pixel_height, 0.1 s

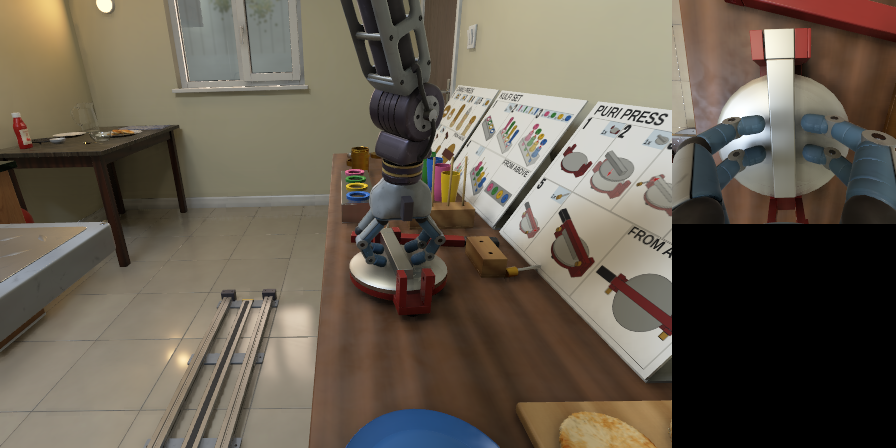R 94 299 585, 0 99 15, 100 -1 6, 34, tips 18 -26 130, 18 25 131, -18 28 130, -18 -28 130. Base. Camera 331, -1 37 93, 100 3 0

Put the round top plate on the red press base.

R396254041500500500494t500504500i500496500m500495500r500504501 B500500500
